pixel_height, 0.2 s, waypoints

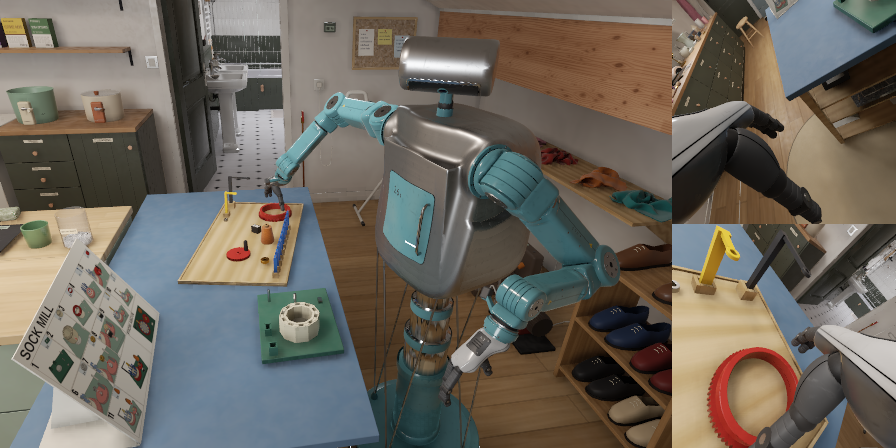R -237 737 1625, 0 100 0, -50 0 86, 96, tips 15 -30 113, 21 123 113, 4 123 114. L 281 704 661, 12 99 9, 88 -14 46, 96, tips 15 12 123, 21 -106 124, 4 -106 125. Base. Camera 794, 1 45 89, 100 -1 0

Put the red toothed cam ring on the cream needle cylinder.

R274205047500500500500t500501500i500498501m500499501
